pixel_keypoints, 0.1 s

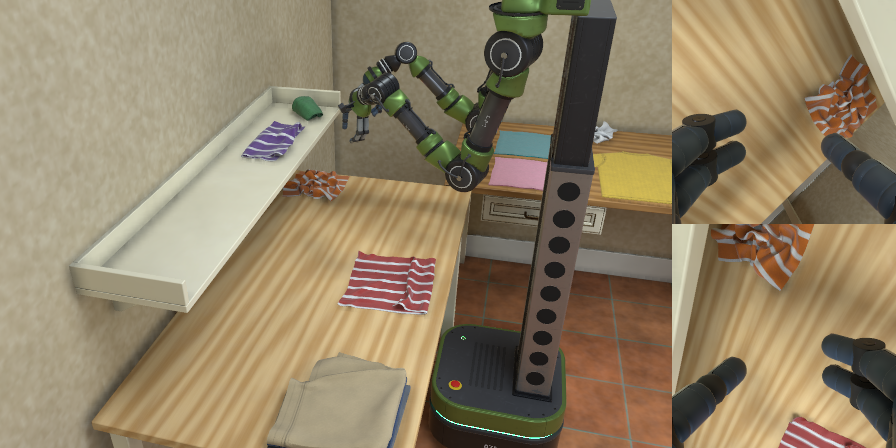R 104 -403 2257, -29 81 50, 94 13 33, 50, tips 0 -34 146, 12 33 147, -12 33 147. L 47 -298 2085, -26 67 69, -49 -71 51, 49, tips 0 34 145, 12 -33 146, -12 -33 147. Base. Camera 1182, -2 -86 -51

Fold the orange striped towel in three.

R539285503518328502538335503t500500500i500500500m500500500 L524322503507354504520378502t500500500i500500500m500500500 B500500500
